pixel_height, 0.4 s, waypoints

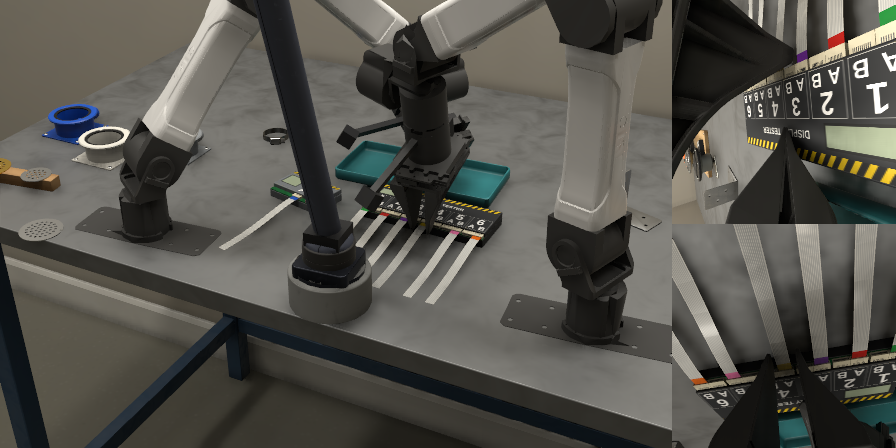R 97 624 1066, 12 97 23, -87 0 49, 20. L 120 619 1132, 41 53 -74, -26 85 46, 0. Camera 647, -1 50 86, 100 2 0

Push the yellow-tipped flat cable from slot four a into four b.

R420223022500500500480
